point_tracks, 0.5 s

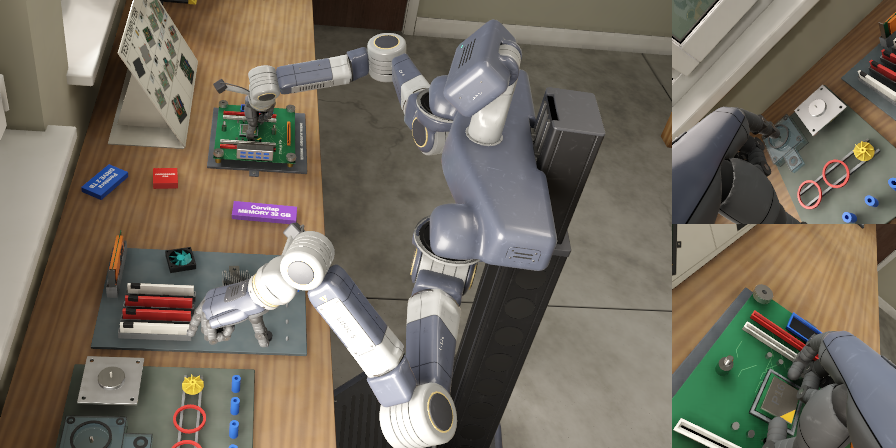R -224 -242 2151, -18 77 62, -4 -63 77, 25, tips 16 19 106, 16 74 107, 6 43 74, -10 40 66, -22 39 60. L -176 181 1346, -12 75 66, 99 14 2, 72, tips 15 13 123, 15 -106 123, 6 -43 74, -10 -40 66, -21 -39 59. Base. Camera 1293, 11 -74 -66
0: (254.0, 89.5, 2.077)
1: (248.3, 134.4, 2.133)
2: (249.0, 125.0, 2.168)
3: (0.016, 0.019, 0.106)
4: (0.016, 0.074, 0.107)
5: (0.006, 0.043, 0.074)
6: (-0.010, 0.040, 0.066)
7: (-0.022, 0.039, 0.060)
10: (228.7, 283.0, 1.268)
11: (254.4, 338.7, 1.347)
12: (198.0, 330.9, 1.345)
13: (0.015, 0.013, 0.123)
14: (0.015, -0.106, 0.123)
15: (0.006, -0.043, 0.074)
16: (-0.010, -0.040, 0.066)
17: (-0.021, -0.039, 0.059)
base: (0.000, 0.000, 0.000)

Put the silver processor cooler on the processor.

0: (254.6, 77.6, 2.054)
1: (248.7, 123.3, 2.111)
2: (249.4, 114.0, 2.145)
4: (0.016, 0.074, 0.108)
7: (-0.021, 0.039, 0.059)
10: (228.8, 283.1, 1.267)
11: (254.5, 338.8, 1.347)
12: (198.0, 331.0, 1.345)
13: (0.015, 0.012, 0.123)
14: (0.015, -0.106, 0.124)
